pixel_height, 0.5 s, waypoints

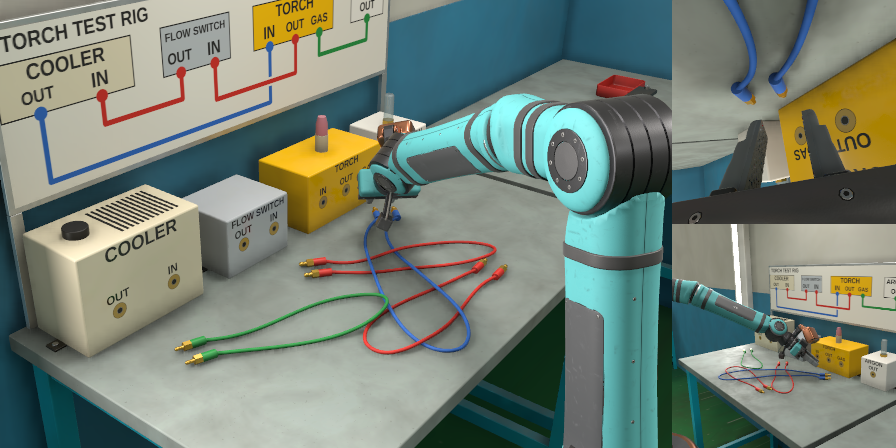R 101 686 1465, -9 64 76, -99 0 -11, 32. Camera 750, 1 45 89, 100 -2 0

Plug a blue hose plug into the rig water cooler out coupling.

R377212017500500500500
